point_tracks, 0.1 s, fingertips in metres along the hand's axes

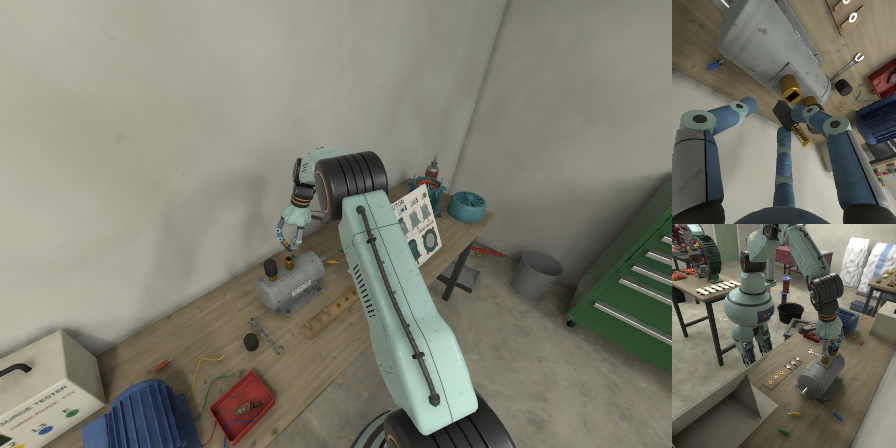R -153 60 877, -28 83 49, -46 33 -82, 37, tips 0 -43 147, 16 10 149, -15 9 148. Base. Camera 826, 0 -78 -62
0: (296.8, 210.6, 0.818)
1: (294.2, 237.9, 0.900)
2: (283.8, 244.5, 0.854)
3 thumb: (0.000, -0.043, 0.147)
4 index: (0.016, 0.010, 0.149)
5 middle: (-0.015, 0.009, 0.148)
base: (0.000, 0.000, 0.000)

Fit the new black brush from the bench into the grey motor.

0: (305.0, 211.2, 0.842)
1: (294.1, 243.0, 0.887)
2: (285.4, 243.1, 0.852)
4 index: (0.003, 0.008, 0.144)
5 middle: (-0.003, 0.008, 0.144)
